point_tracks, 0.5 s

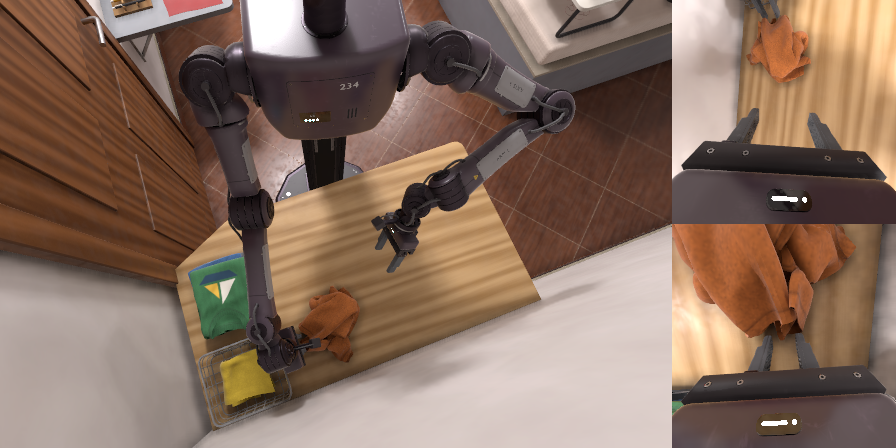R -108 359 1068, 18 19 96, 35 91 -24, 33. L 136 91 982, -27 70 66, -32 -71 63, 70. Base. Camera 1159, 1 -26 -96
0: (286.0, 349.3, 0.952)
1: (295.8, 334.6, 1.075)
2: (301.5, 351.9, 1.062)
10: (401.8, 225.5, 0.903)
11: (378.0, 243.7, 1.010)
12: (391.3, 269.1, 0.953)
base: (0.000, 0.000, 0.000)

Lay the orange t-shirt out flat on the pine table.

0: (289.4, 347.7, 0.970)
1: (298.7, 333.4, 1.093)
2: (304.3, 350.5, 1.080)
10: (401.7, 225.6, 0.903)
11: (378.0, 243.7, 1.010)
12: (391.3, 269.1, 0.953)
